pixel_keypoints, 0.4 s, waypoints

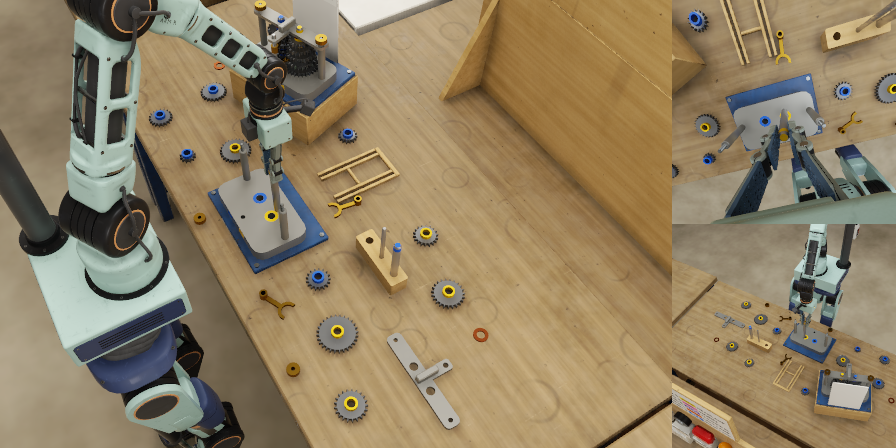R -134 -114 1440, -1 58 81, 50 71 -50, 16. Base. Camera 1301, 0 -58 -81

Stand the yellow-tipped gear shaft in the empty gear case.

R425368504427421500431431506 B500500500
